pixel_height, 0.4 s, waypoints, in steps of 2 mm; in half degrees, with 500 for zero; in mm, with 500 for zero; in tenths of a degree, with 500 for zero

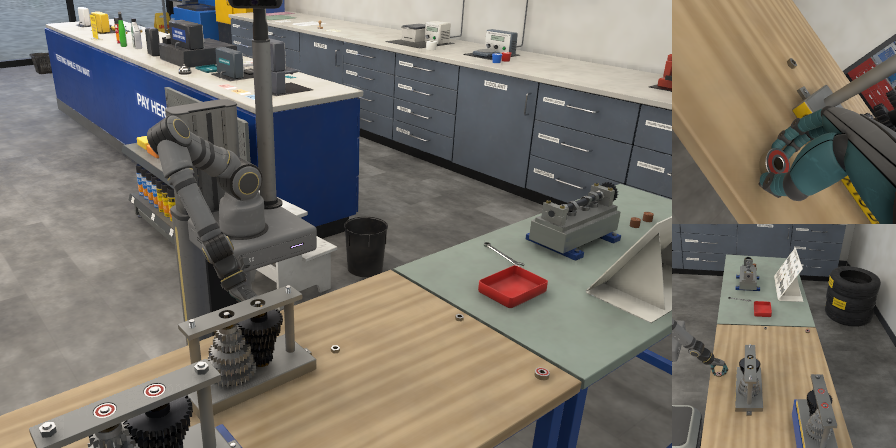R -201 901 1363, 0 100 0, 76 0 -65, 25, tips 13 20 104, 20 57 105, 5 58 105. Base. Camera 1733, 0 41 91, 100 0 0

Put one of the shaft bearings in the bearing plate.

R254318430500505500485t500511498i499494498m500495498 B500500500
